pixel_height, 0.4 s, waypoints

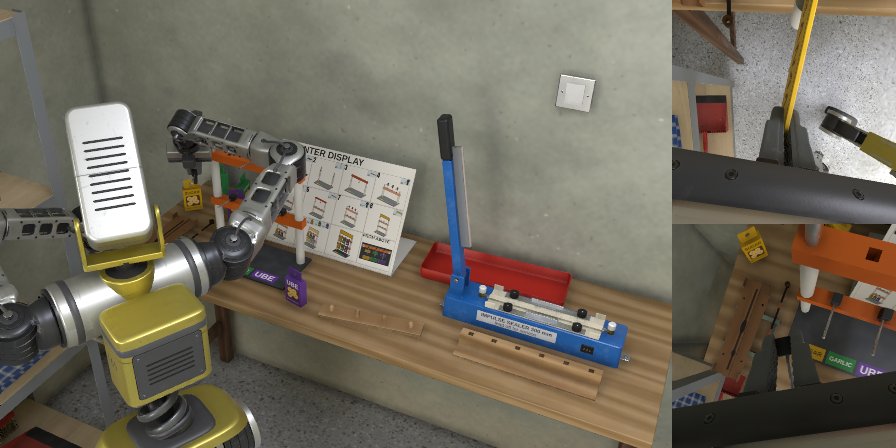R -378 1007 1826, -3 87 50, 100 0 5, 15. L -526 1158 1553, 22 94 26, 77 0 -64, 4. Base. Camera 1294, 0 54 84, 100 0 0

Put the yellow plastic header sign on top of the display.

R219137363500557500486 L123275137500500500496 B500500500
